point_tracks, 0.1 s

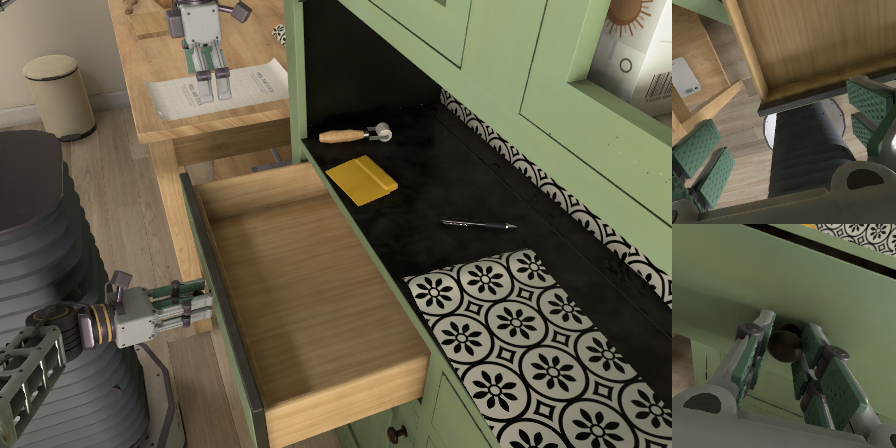R -246 134 972, 83 -17 53, 53 55 -65, 29. L -223 -244 958, -1 77 64, 37 60 -71, 112. Camera 1490, 0 -77 -64
0: (127.3, 315.9, 0.908)
1: (191.9, 289.8, 0.988)
2: (202.0, 307.5, 0.956)
10: (197.2, 14.8, 0.881)
11: (215.7, 100.5, 0.911)
12: (200.6, 69.0, 1.005)

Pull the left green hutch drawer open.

0: (127.3, 316.3, 0.908)
1: (189.0, 285.1, 0.997)
2: (205.1, 313.4, 0.946)
10: (197.0, 14.7, 0.881)
11: (215.6, 100.4, 0.911)
12: (200.5, 69.0, 1.005)
